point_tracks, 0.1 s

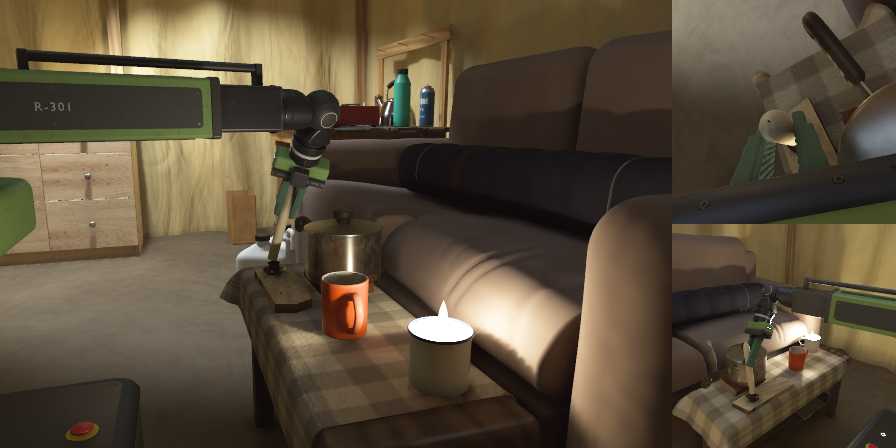R -111 -30 1129, -32 72 62, 95 24 22, 21. Camera 359, 0 -98 -20
0: (299.6, 165.9, 1.055)
1: (275.2, 206.8, 1.125)
2: (293.1, 211.3, 1.134)

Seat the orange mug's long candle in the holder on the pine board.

0: (298.0, 166.1, 1.053)
1: (279.0, 208.6, 1.126)
2: (288.0, 210.7, 1.130)
